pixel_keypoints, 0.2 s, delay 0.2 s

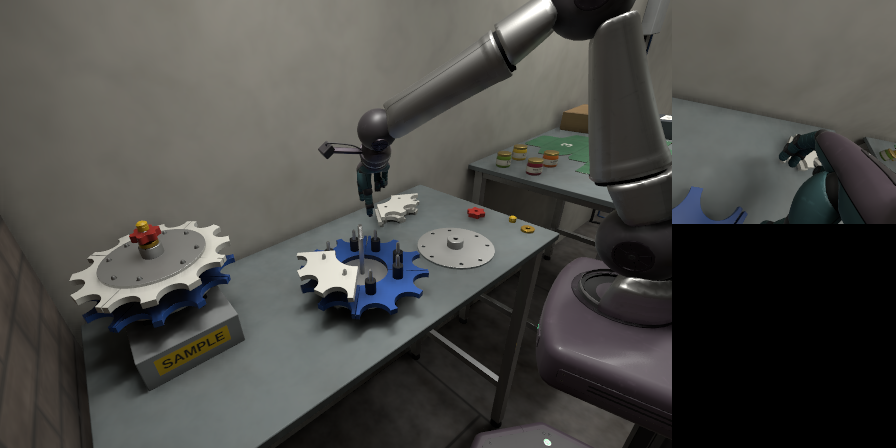R 77 -52 872, 9 87 48, -4 -48 88, 71, tips 15 4 124, 24 89 126, 6 90 125, -10 40 66, -21 39 60. Base. Camera 1374, -8 -87 -48

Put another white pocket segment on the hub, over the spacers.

R542396598552469599535451586t500500500i500500500m500500500r500500499l500501500
